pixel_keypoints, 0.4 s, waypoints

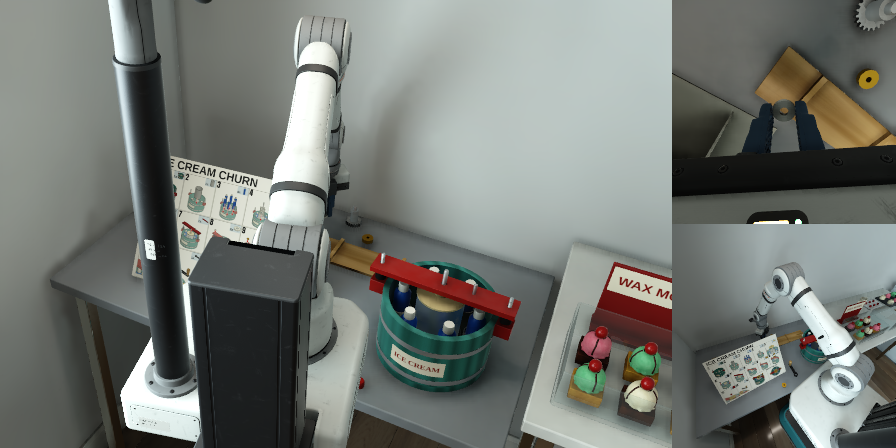R -33 -30 1713, -6 80 60, 94 -15 30, 22. Base. Camera 1852, 6 -80 -59

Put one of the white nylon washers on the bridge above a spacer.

R499379440489446443503443442
